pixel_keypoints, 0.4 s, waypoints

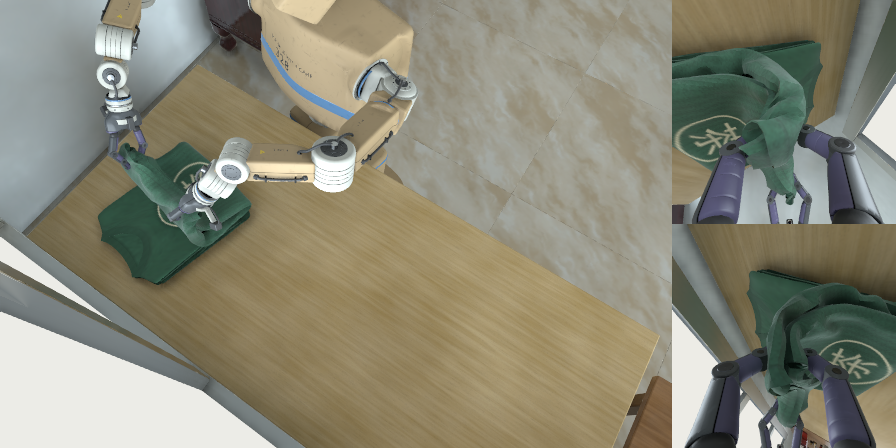R -533 -159 1331, -3 85 53, 65 -39 66, 4, tips 0 -12 145, 0 8 144. L -386 -22 1274, -58 32 75, -64 40 -66, 3, tips 0 11 144, 0 -9 145. Base. Camera 2117, 1 -39 -92

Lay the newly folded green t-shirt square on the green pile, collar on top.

R278377526285441526290438522t500521489i500473484 L352493527333517528339514524t500481490i500530482
